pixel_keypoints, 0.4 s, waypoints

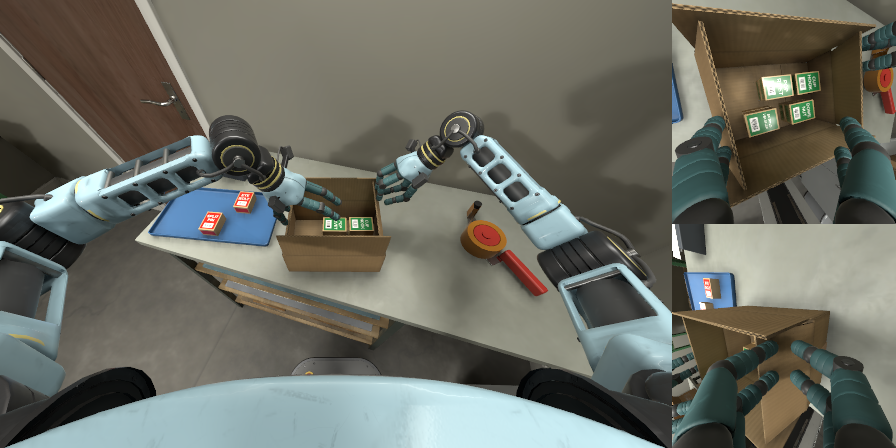R 126 -80 596, -56 47 68, 83 32 46, 12, tips 19 -13 130, 19 15 131, -19 15 131, -19 -13 130. L -61 -28 518, 41 40 82, 91 -8 -42, 112, tips 19 66 131, 19 -69 130, -19 -68 130, -19 66 131. Base. Head 0 55. Camera 617, 0 -57 -82

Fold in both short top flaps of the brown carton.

R553422543520463548533470546t500497502i500500500m500500500r500498502 L463460577516491562469499561t500499501i500504501m500502501r500500500 B500500500
